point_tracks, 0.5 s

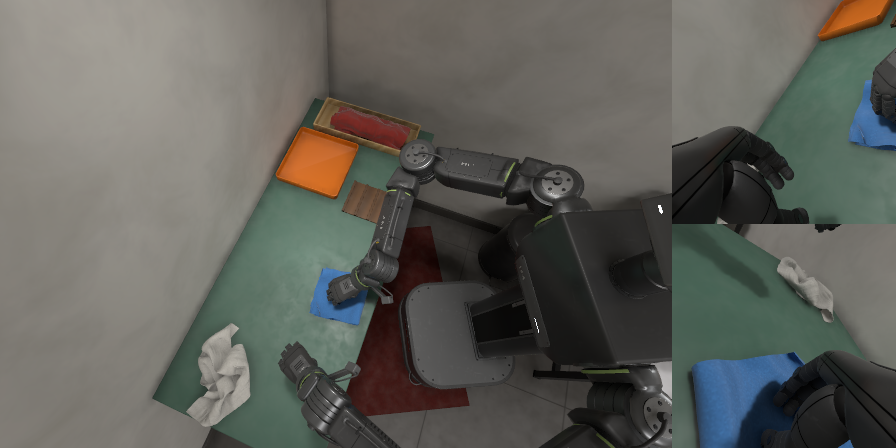R 22 214 961, 0 39 92, -94 32 -13, 22, tips 12 22 104, 18 57 105, 3 56 105, -10 57 102, -23 59 92. L -73 315 781, 1 39 92, 69 66 -29, 27, tips 13 -20 104, 18 -59 105, 4 -59 105, -11 -59 102, -24 -60 92. Base. Camera 1783, -1 -39 -92
0: (343.6, 288.5, 0.851)
1: (349.4, 294.8, 0.964)
2: (335.9, 299.9, 0.958)
3: (0.012, 0.022, 0.104)
4: (0.018, 0.057, 0.105)
5: (0.003, 0.056, 0.105)
6: (-0.010, 0.057, 0.102)
7: (-0.023, 0.059, 0.092)
10: (298.0, 356.4, 0.670)
11: (310.5, 365.3, 0.774)
12: (297.2, 349.7, 0.788)
13: (0.013, -0.020, 0.104)
14: (0.018, -0.059, 0.105)
15: (0.004, -0.059, 0.105)
16: (-0.011, -0.059, 0.102)
17: (-0.024, -0.060, 0.092)
base: (0.000, 0.000, 0.000)

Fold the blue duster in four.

0: (358.0, 292.1, 0.849)
1: (362.6, 298.2, 0.962)
2: (348.1, 303.0, 0.956)
3: (0.013, 0.020, 0.105)
4: (0.018, 0.056, 0.105)
5: (0.003, 0.056, 0.106)
10: (298.0, 356.4, 0.670)
11: (310.5, 365.3, 0.774)
12: (297.3, 349.7, 0.788)
15: (0.004, -0.060, 0.105)
17: (-0.023, -0.061, 0.092)
